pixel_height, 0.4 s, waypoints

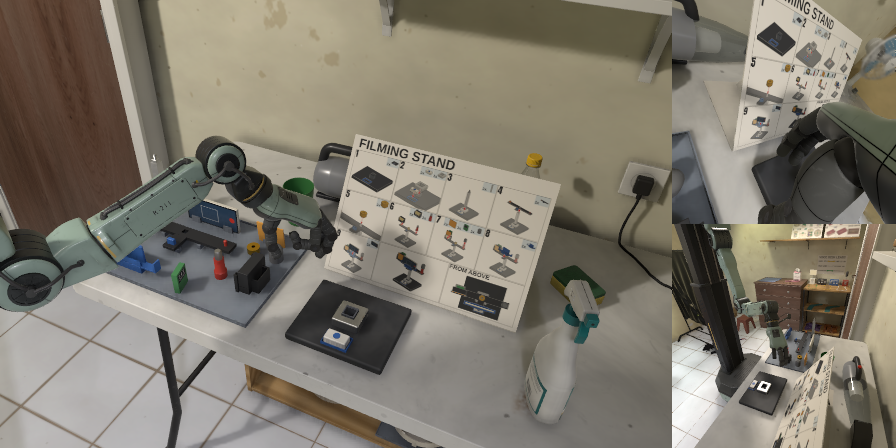R -64 738 859, 1 100 0, 99 -1 17, 64, tips 20 15 149, 30 98 150, 8 98 150, -13 48 80. Camera 862, 1 62 79, 100 -2 0

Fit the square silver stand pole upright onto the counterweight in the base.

R241210156499463502499t500500500i500500500m500500500r500500500
